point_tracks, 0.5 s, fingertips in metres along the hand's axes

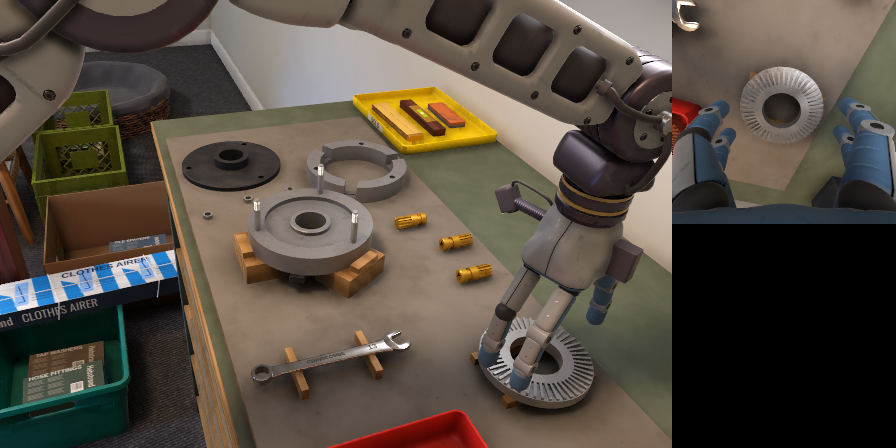R 213 111 596, -5 83 56, 75 -33 57, 123, tips 18 -69 147, 18 70 147, -18 70 147, -18 -70 147. Base. Camera 483, 4 -83 -56
0: (577.9, 236.0, 0.529)
1: (502.8, 364.9, 0.556)
2: (580.3, 303.0, 0.637)
3 thumb: (0.018, -0.069, 0.147)
4 index: (0.018, 0.070, 0.147)
5 middle: (-0.018, 0.070, 0.147)
6 ring: (-0.018, -0.070, 0.147)
base: (0.000, 0.000, 0.000)

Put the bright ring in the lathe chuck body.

0: (571.3, 248.2, 0.534)
1: (497.5, 375.3, 0.561)
2: (574.8, 312.5, 0.642)
3 thumb: (0.019, -0.069, 0.146)
